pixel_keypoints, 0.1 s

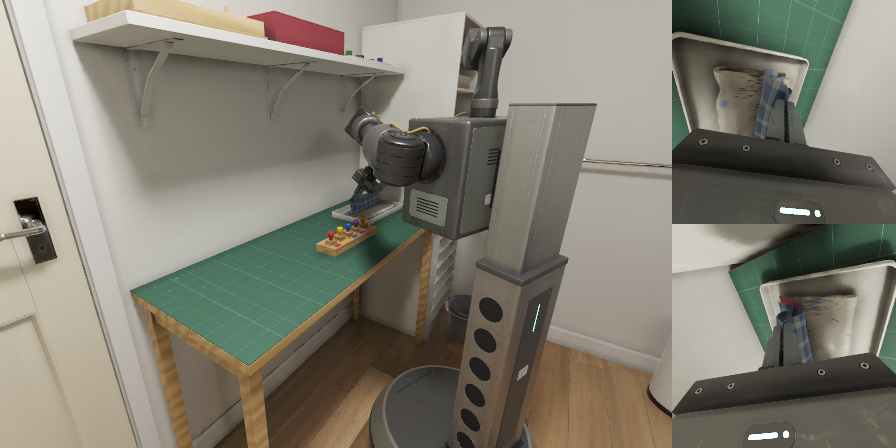R 220 -178 1608, -43 67 60, 67 69 -29, 2. L 86 -118 1444, -44 67 60, -66 -69 29, 3. Base. Camera 1263, 0 -94 -34

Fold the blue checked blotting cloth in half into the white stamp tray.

R560424496546452495548453497 L535437496519463497525471494 B500500500
